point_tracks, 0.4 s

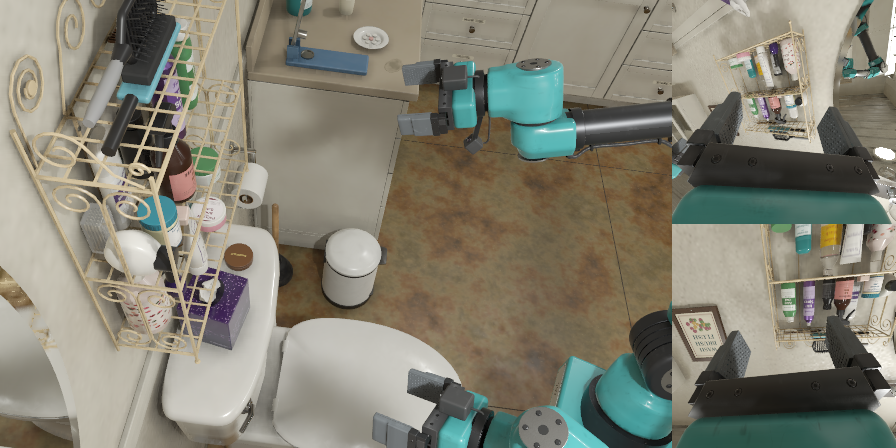R 115 -197 978, -96 2 27, -12 85 -51, 94. L 85 240 820, -86 -22 47, -52 35 -78, 94. Camera 1560, 8 -59 -81
0: (486.1, 91.9, 0.945)
1: (410.2, 71.9, 1.007)
2: (405.6, 125.9, 0.949)
10: (487.5, 438.5, 0.764)
11: (379.6, 430.4, 0.776)
12: (417.2, 380.4, 0.865)

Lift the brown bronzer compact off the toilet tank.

0: (473.6, 105.3, 0.965)
1: (402.8, 93.8, 1.043)
2: (394.3, 137.2, 0.969)
10: (484.5, 439.2, 0.794)
11: (381.5, 424.1, 0.803)
12: (415.9, 393.7, 0.900)
